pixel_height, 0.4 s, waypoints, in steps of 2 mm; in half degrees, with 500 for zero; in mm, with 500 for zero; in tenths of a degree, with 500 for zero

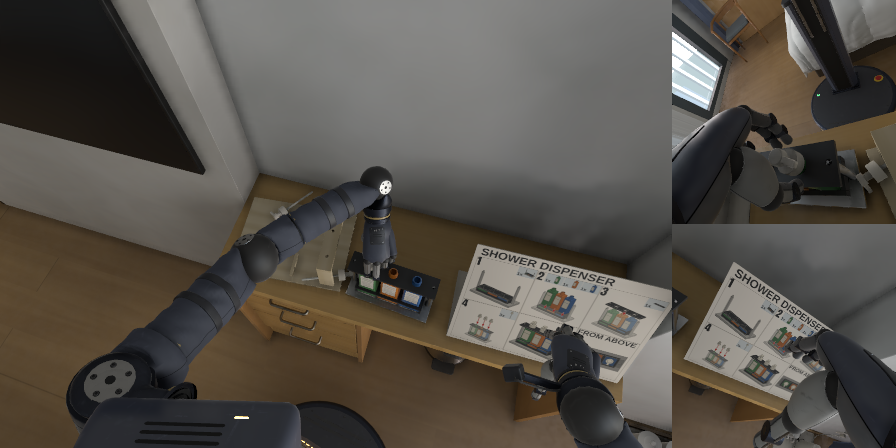R 335 852 144, 0 100 0, 42 0 91, 96, tips 15 -12 123, 21 106 124, 4 106 125, -13 107 122, -28 104 102. L 29 1005 415, 0 100 0, -2 0 100, 44, tips 15 -17 124, 24 -76 125, 6 -77 126, -10 -41 66, -21 -39 60. Base. Camera 1995, -5 89 46, 100 6 0

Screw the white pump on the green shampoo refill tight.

R544362571 L370261494500500500498t500499500i500502500m500502500r500500500l500500500 B500500500
